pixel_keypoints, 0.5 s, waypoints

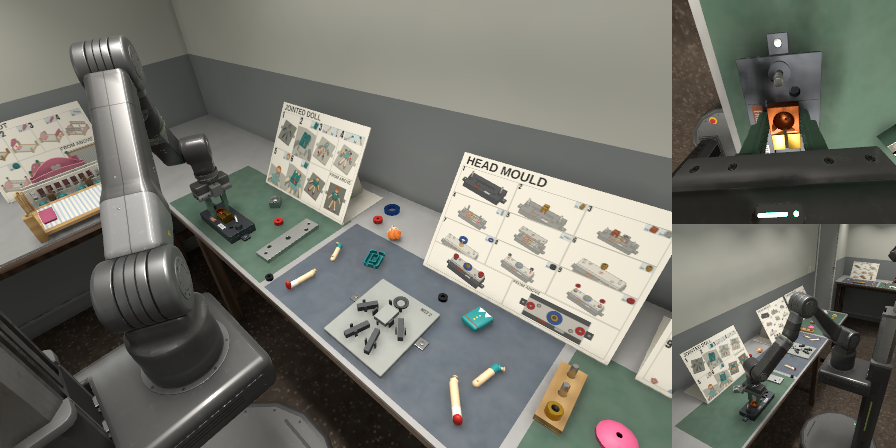R -377 -42 1189, 11 79 60, 72 -48 50, 36. Base. Camera 687, -11 -79 -60

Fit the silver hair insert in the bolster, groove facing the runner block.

R373431499375486496394472502 B500500500
